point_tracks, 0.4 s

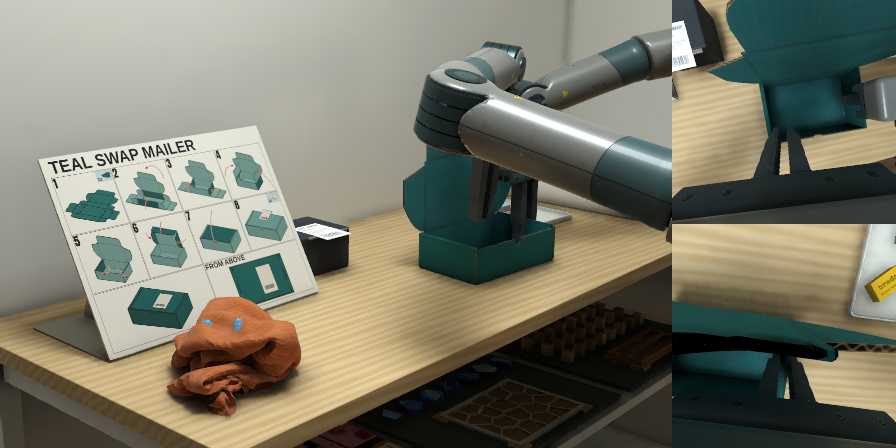R 352 26 1950, 2 96 28, 74 -20 64, 14. L 248 -20 1786, -7 92 38, 76 -19 63, 12. Base. Camera 554, 1 -97 -26
0: (524.1, 174.7, 1.917)
1: (516.1, 238.5, 1.939)
2: (527.6, 234.7, 1.961)
10: (487.7, 145.1, 1.741)
11: (484.9, 209.4, 1.797)
12: (472.3, 212.9, 1.776)
base: (0.000, 0.000, 0.000)

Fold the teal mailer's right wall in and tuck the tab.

0: (521.9, 175.7, 1.912)
1: (517.5, 238.7, 1.942)
2: (526.8, 234.7, 1.960)
10: (557.9, 158.7, 1.724)
11: (536.2, 206.2, 1.815)
12: (527.8, 209.2, 1.804)
